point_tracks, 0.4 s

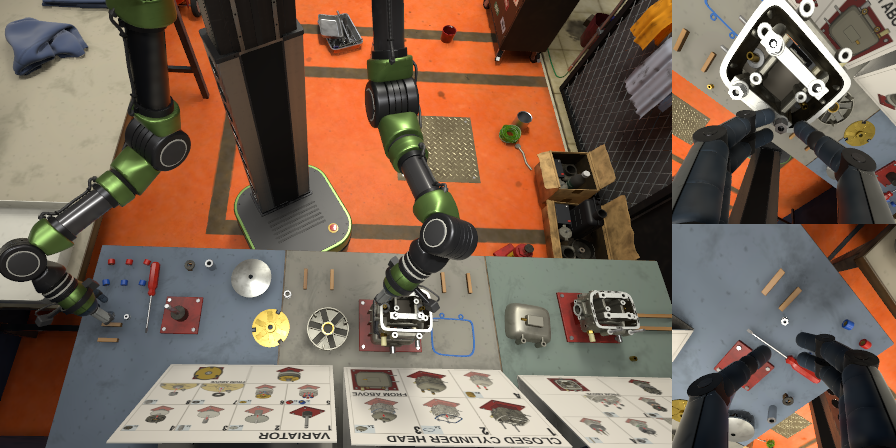R -560 203 924, -4 41 91, -74 -63 25, 25, tips 0 -22 145, 12 20 147, -12 20 147. L 130 149 848, -3 40 92, -81 52 -26, 20, tips 0 19 146, 12 -18 147, -12 -18 147. Base. Camera 1080, 4 -41 -91
0: (73.9, 295.5, 0.814)
1: (108.5, 313.5, 0.918)
2: (97.4, 300.8, 0.930)
3: (0.000, -0.022, 0.145)
4: (0.012, 0.020, 0.147)
5: (-0.012, 0.020, 0.147)
10: (404.3, 275.4, 0.738)
11: (386.6, 295.4, 0.843)
12: (400.4, 285.2, 0.854)
13: (0.000, 0.019, 0.146)
14: (0.012, -0.018, 0.147)
15: (-0.012, -0.018, 0.147)
base: (0.000, 0.000, 0.000)

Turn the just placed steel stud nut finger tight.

0: (73.9, 295.7, 0.814)
1: (108.5, 313.8, 0.918)
2: (97.2, 300.8, 0.930)
3: (0.000, -0.022, 0.146)
4: (0.012, 0.021, 0.147)
5: (-0.012, 0.021, 0.147)
10: (405.4, 275.8, 0.738)
11: (393.6, 299.9, 0.839)
12: (395.0, 282.5, 0.856)
